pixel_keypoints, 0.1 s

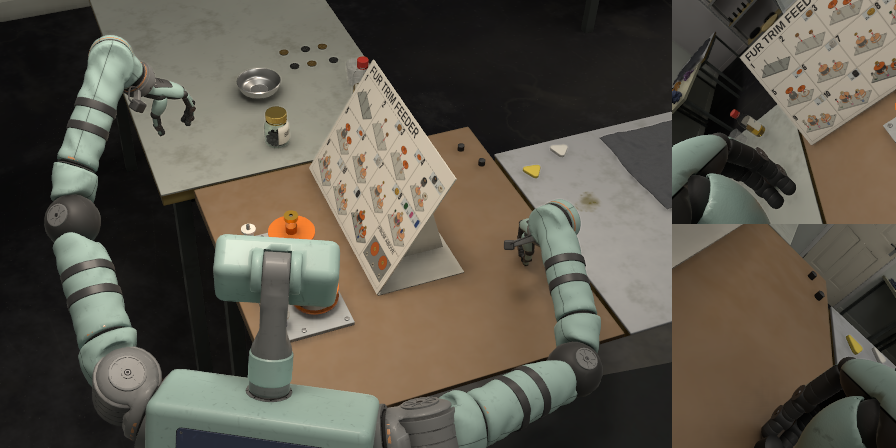R 375 62 2012, 0 73 68, -4 -68 73, 10, tips 13 25 105, 18 48 106, 3 47 106. L -304 -186 1900, -1 73 68, -79 42 -46, 41, tips 13 -13 105, 18 -66 105, 4 -66 105. Base. Camera 1428, 0 -73 -68

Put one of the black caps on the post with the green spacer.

R695479500688551502685540498t501514496i500492497m500498498 L331272500t500501500i500500500m500500500 B500500500
